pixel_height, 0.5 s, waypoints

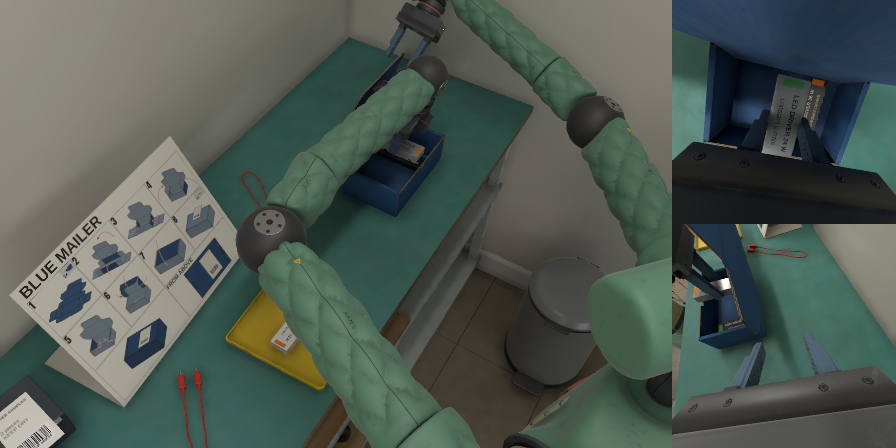R 168 958 1343, -50 68 -54, -78 -9 62, 54. L 154 1016 1098, -18 98 11, 54 0 84, 39. Base. Camera 1127, 1 77 64, 100 -1 0

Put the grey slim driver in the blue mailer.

R399057168500501500500 L393154070500500500490 B500500500
